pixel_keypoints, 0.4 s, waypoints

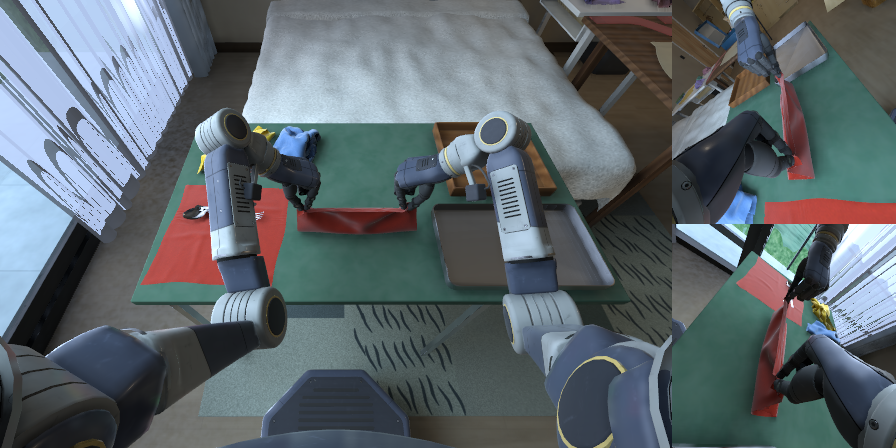R 156 -43 670, -2 55 83, -97 -21 12, 0, tips 15 37 125, 17 49 125, 6 45 63, -10 43 56, -22 42 51. L -68 -42 671, 1 56 83, -97 21 -13, 0, tips 15 -37 125, 17 -49 125, 6 -45 63, -10 -43 56, -22 -42 51. Base. Head 0 57. Camera 1452, 0 -56 -83

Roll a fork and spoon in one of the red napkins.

R578393540570452535562450535t504530486i506473485m500500500r500500500l500500500 L464394539464453534475449535t504467485i506529484m500501501r500500500l500500500 B500500500
